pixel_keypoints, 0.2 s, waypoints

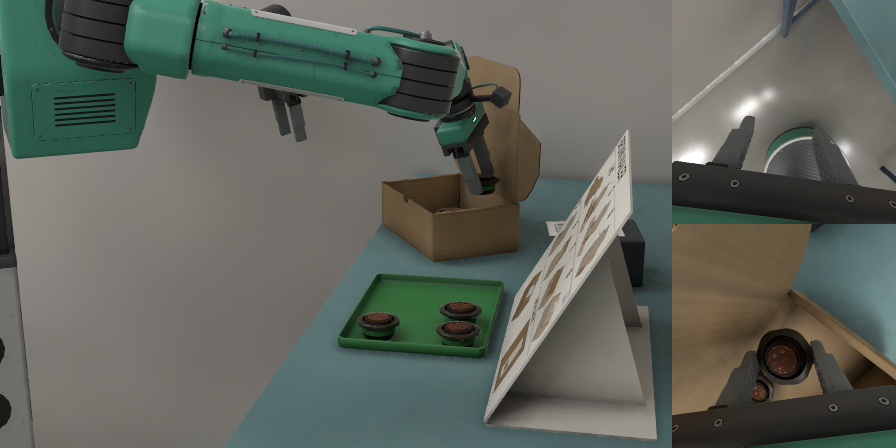R 246 -79 1898, 36 85 38, -39 51 -76, 55. L -84 -179 2167, 19 91 36, 47 24 -85, 60. Base. Camera 1475, -2 -96 -29

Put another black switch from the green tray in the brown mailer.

R621351503648430501637457506 L443272501465366501447356501 B500500500
